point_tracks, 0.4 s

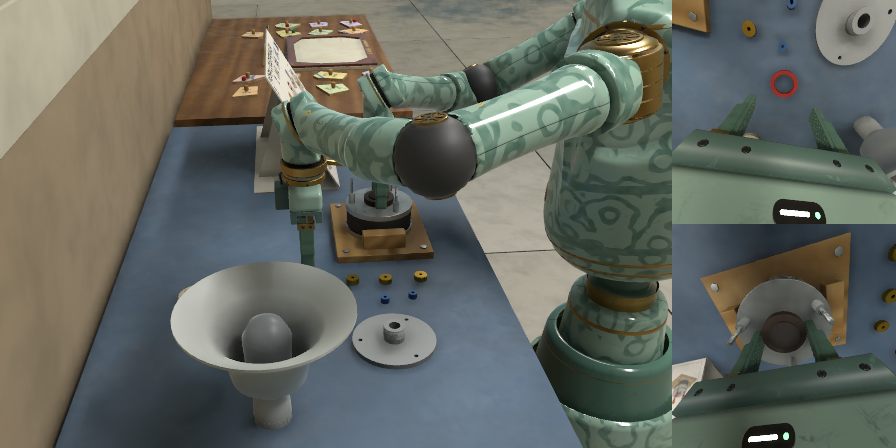R 83 -56 1374, 1 88 47, 6 47 -88, 57. L -46 38 1119, 2 88 48, 8 48 -87, 75. Base. Camera 688, -1 -88 -47
0: (379.0, 135.7, 1.317)
1: (375.8, 185.4, 1.408)
2: (380.3, 202.8, 1.340)
10: (303.1, 177.9, 1.061)
11: (307.2, 263.0, 1.077)
12: (304.6, 232.3, 1.160)
base: (0.000, 0.000, 0.000)

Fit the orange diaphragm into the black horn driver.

0: (379.2, 111.5, 1.296)
1: (376.4, 164.0, 1.384)
2: (380.7, 179.6, 1.320)
10: (274.9, 179.7, 1.078)
11: (268.8, 263.3, 1.093)
12: (301.5, 236.2, 1.166)
